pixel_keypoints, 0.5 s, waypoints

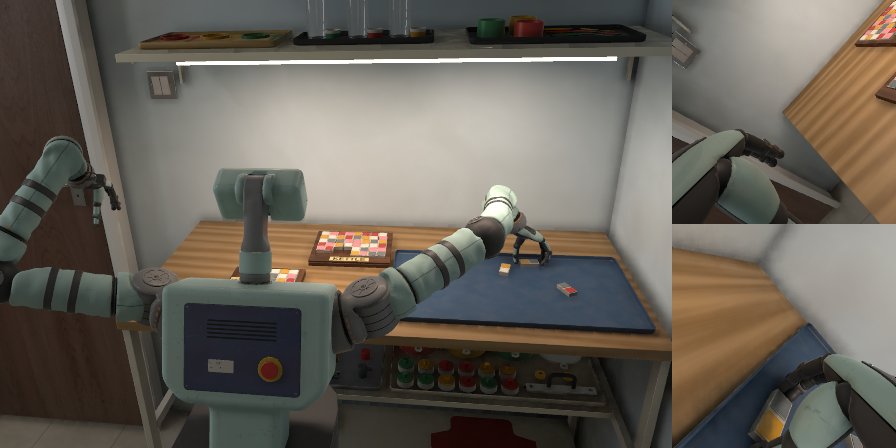R 529 99 1634, 3 91 41, 100 0 -7, 56, tips 12 5 105, 18 74 106, 3 74 106. L -548 -23 1427, 4 91 41, -14 41 -90, 81, tips 13 10 103, 18 -89 104, 3 -90 105. Base. Camera 1643, -3 -91 -41

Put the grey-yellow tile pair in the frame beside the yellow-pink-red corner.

R695493500679552500703552500t500504500i500493500m501495500 L262413500261497500282472500 B500500500
